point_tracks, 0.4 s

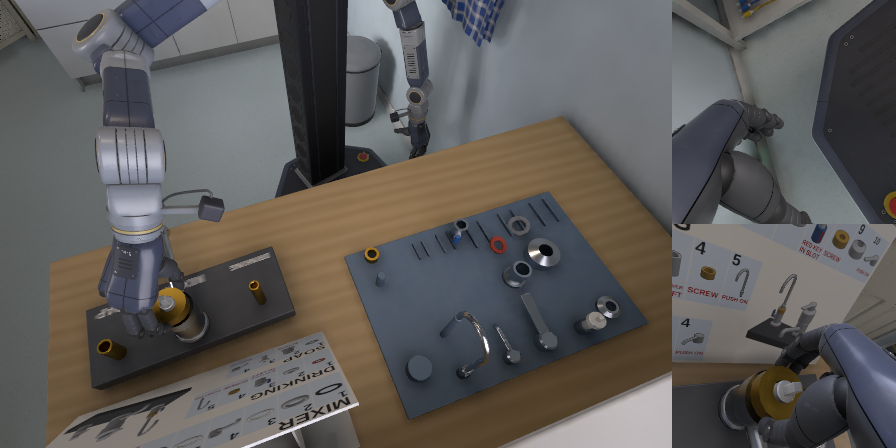R -251 121 576, 1 50 87, -23 84 -48, 49, tips 15 15 124, 24 79 126, 6 79 126, -10 41 59, -21 40 54. L 251 -290 1404, -28 9 96, -51 -86 -6, 96, tips 15 12 123, 21 -106 124, 4 -106 125, -13 -107 122, -28 -104 102. Base. Camera 1505, 0 -50 -86
0: (130.1, 272.9, 0.472)
1: (177.5, 282.6, 0.592)
2: (157.2, 326.2, 0.559)
3: (0.015, 0.015, 0.124)
4: (0.024, 0.079, 0.126)
5: (0.006, 0.079, 0.126)
6: (-0.010, 0.041, 0.059)
7: (-0.021, 0.040, 0.054)
10: (419.6, 133.2, 1.289)
11: (395.7, 129.8, 1.400)
12: (411.5, 157.4, 1.407)
13: (0.015, 0.012, 0.123)
14: (0.021, -0.106, 0.124)
15: (0.004, -0.106, 0.125)
16: (-0.013, -0.107, 0.122)
17: (-0.028, -0.104, 0.102)
base: (0.000, 0.000, 0.000)

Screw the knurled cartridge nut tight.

0: (130.2, 274.2, 0.471)
1: (185.0, 295.3, 0.582)
2: (149.9, 313.8, 0.568)
3: (0.017, 0.017, 0.124)
4: (0.024, 0.077, 0.126)
5: (0.006, 0.076, 0.125)
6: (-0.010, 0.041, 0.062)
7: (-0.021, 0.040, 0.057)
10: (419.7, 133.2, 1.289)
11: (395.8, 129.8, 1.400)
12: (411.5, 157.4, 1.408)
